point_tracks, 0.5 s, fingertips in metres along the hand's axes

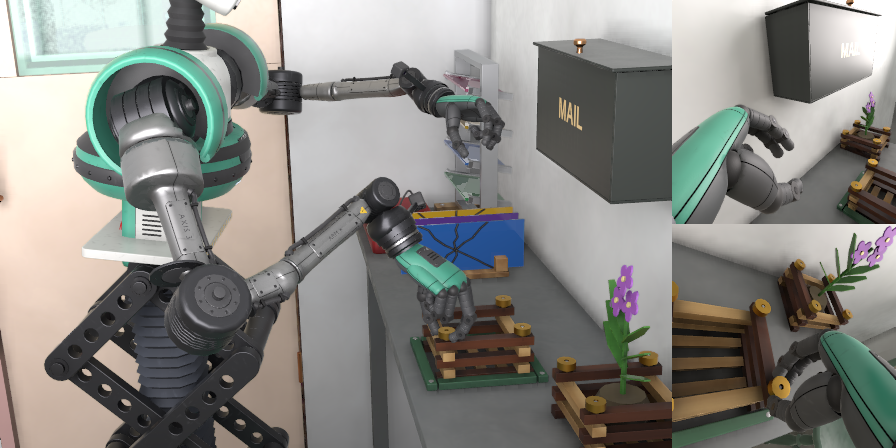R 165 159 1347, 5 95 30, 85 11 -52, 19, tips 16 31 124, 24 65 125, 6 65 125, -10 42 56, -22 42 51. L 253 -142 1618, 9 88 -47, -81 34 48, 32, tips 15 -23 124, 24 -71 125, 6 -70 125, -10 -40 66, -21 -39 59. Base. Camera 641, -4 -96 -29
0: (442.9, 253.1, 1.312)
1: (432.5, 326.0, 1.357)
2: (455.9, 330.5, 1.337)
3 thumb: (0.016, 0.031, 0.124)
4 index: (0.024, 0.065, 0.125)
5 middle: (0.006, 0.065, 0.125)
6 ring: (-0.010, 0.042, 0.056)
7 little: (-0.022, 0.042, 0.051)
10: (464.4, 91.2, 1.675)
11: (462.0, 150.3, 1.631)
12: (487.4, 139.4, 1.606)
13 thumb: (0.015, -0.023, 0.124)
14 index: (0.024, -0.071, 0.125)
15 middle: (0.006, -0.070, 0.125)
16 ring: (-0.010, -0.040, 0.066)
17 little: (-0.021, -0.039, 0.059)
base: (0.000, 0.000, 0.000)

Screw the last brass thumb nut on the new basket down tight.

0: (444.3, 252.9, 1.312)
1: (429.6, 328.9, 1.347)
2: (460.3, 327.4, 1.347)
3 thumb: (0.016, 0.027, 0.124)
4 index: (0.024, 0.068, 0.125)
5 middle: (0.006, 0.068, 0.125)
6 ring: (-0.010, 0.042, 0.057)
7 little: (-0.021, 0.041, 0.051)
10: (464.1, 91.0, 1.674)
11: (461.7, 150.2, 1.631)
12: (487.1, 139.2, 1.605)
14 index: (0.024, -0.070, 0.125)
